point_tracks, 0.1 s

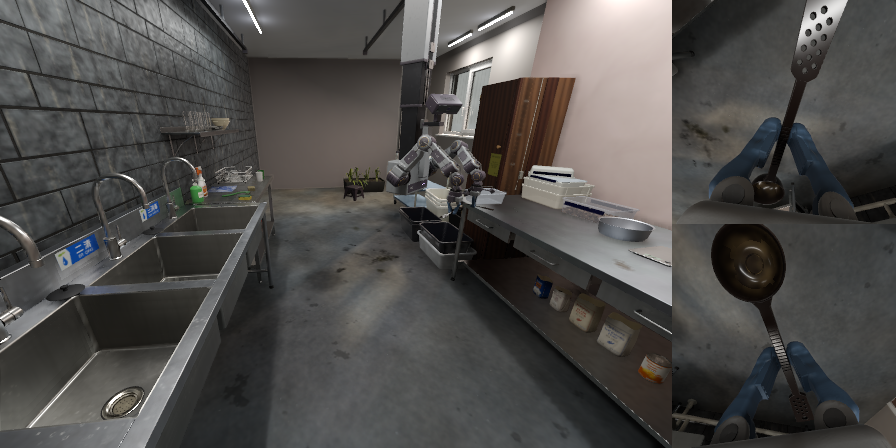R 654 -70 1493, 1 94 35, 63 27 -72, 7. L 845 -117 1637, 1 93 36, -62 28 -73, 7. Base. Camera 1408, -1 -93 -36
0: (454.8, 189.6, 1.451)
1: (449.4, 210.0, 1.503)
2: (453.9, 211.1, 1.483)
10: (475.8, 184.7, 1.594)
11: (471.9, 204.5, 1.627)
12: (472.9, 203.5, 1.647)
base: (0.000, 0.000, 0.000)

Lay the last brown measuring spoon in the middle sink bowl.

0: (455.3, 189.2, 1.454)
1: (450.1, 209.6, 1.506)
2: (454.2, 210.6, 1.488)
10: (470.4, 184.6, 1.564)
11: (466.7, 204.7, 1.597)
12: (467.1, 203.7, 1.616)
